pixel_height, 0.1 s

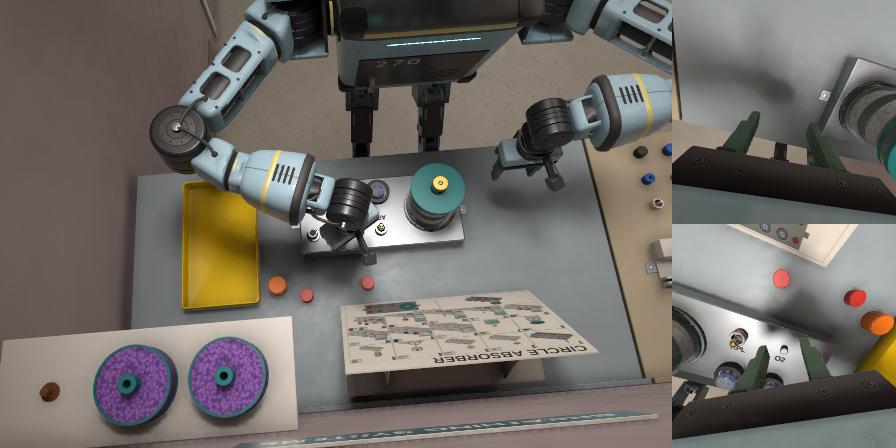R 4 1023 298, 0 100 0, -80 0 -61, 43. L 354 1002 435, 0 100 0, -99 0 -12, 65. Base. Camera 1133, -2 95 31, 100 2 0

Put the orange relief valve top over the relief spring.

R334245103501465501506 L512171131 B500500500
